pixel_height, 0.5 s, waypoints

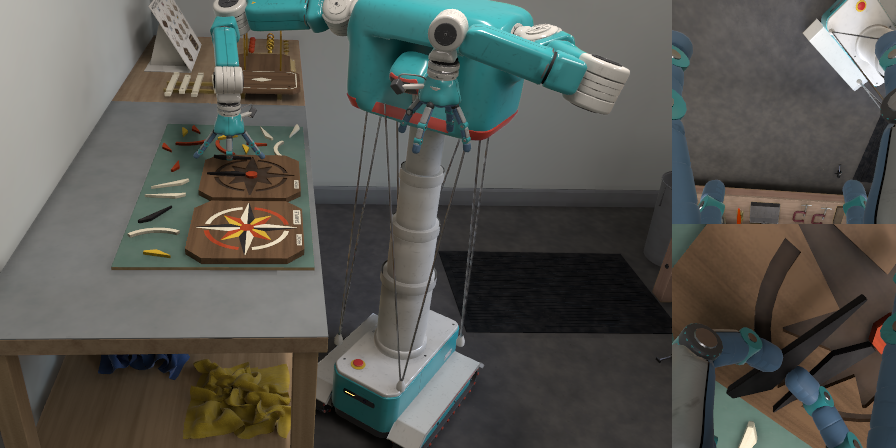R -247 742 1619, -1 100 0, 13 0 -99, 8, tips 0 -11 112, 87 0 116, 0 11 112, -88 0 116. L 225 500 1238, 0 100 0, -82 0 57, 126, tips 0 73 123, 73 0 123, 0 -73 123, -73 0 123. Base. Camera 793, 3 50 87, 100 -5 0

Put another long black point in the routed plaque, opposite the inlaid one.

R263164052501496499492t500504497i503500497m500495496r497500497 L433136293500500500500 B500500500
